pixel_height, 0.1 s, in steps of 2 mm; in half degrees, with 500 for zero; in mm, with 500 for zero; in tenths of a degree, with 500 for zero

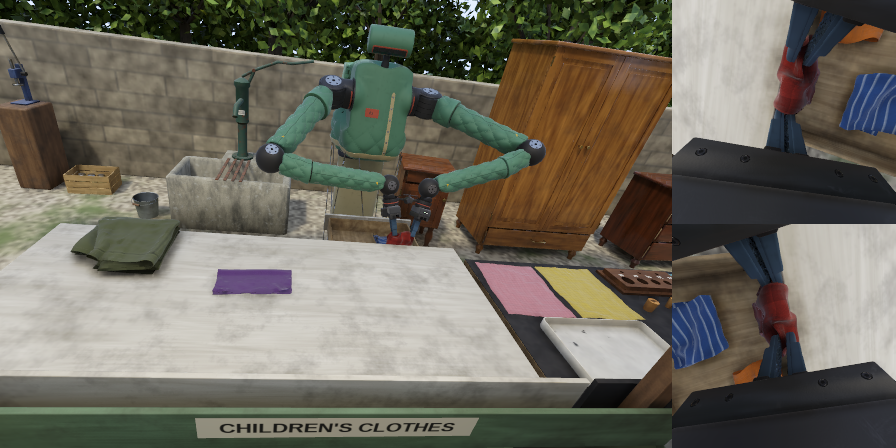R 345 722 1282, 26 92 -29, 8 -32 -94, 9. L 428 722 1287, -19 92 -33, -8 32 94, 2. Base. Camera 1565, 6 48 87, 99 -12 0

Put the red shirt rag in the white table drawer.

R393235412492500499497 L411237412492500499498 B500500500
